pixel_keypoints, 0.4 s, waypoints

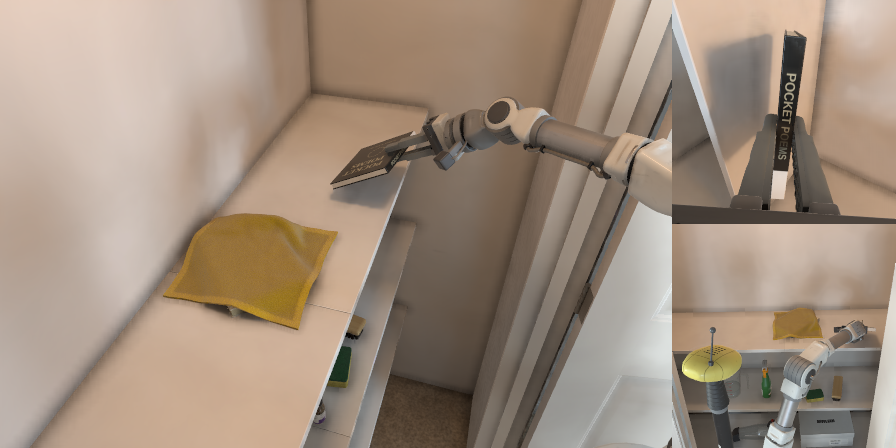R 116 -141 1022, -70 12 71, -49 -80 -35, 13. Camera 648, -2 -77 -64

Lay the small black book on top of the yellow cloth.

R599355492551384490546371495
